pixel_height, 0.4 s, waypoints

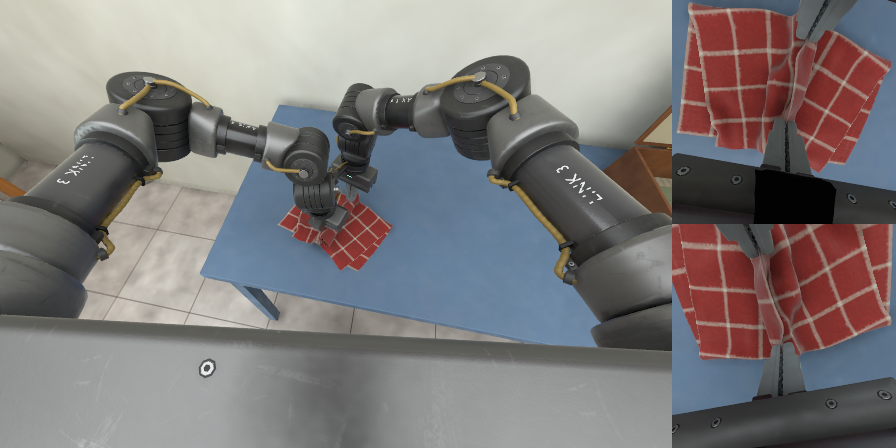R 44 631 455, -2 100 -3, -85 0 53, 2. L -15 630 364, 12 97 20, 85 0 -53, 2. Base. Head 3 60. Camera 696, 0 87 50, 100 0 0

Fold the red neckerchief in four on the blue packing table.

R350195064500500500526 L329224063500500500529 B500500500
